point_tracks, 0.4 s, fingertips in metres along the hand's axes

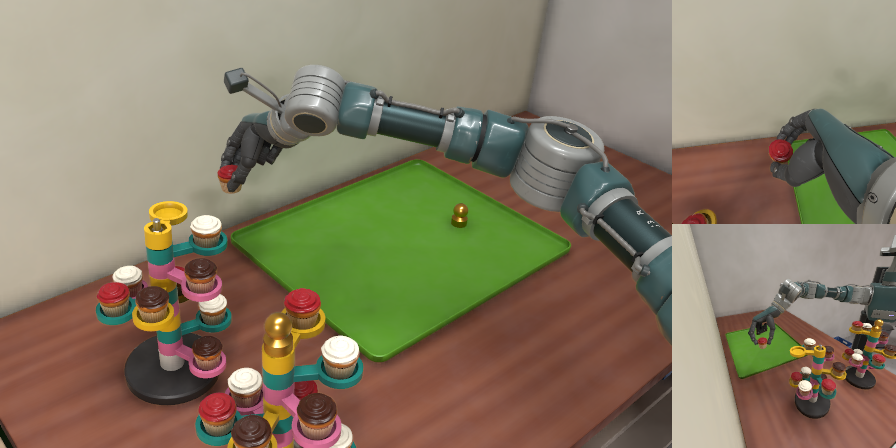R -157 -75 1128, -50 76 41, -19 -56 81, 32, tips 15 23 124, 24 70 125, 7 69 125, -10 42 58, -22 41 53. Base. Camera 778, 4 -83 -56
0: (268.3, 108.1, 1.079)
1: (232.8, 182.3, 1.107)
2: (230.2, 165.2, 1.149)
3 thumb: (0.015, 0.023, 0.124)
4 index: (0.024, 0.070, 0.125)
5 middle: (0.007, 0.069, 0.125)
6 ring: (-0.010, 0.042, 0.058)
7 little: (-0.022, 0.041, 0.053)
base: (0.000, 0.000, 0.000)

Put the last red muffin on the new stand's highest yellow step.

0: (233.9, 87.2, 0.988)
1: (198.9, 168.9, 1.016)
2: (193.7, 156.3, 1.045)
3 thumb: (0.017, 0.030, 0.123)
4 index: (0.023, 0.066, 0.125)
5 middle: (0.007, 0.067, 0.124)
7 little: (-0.021, 0.041, 0.053)
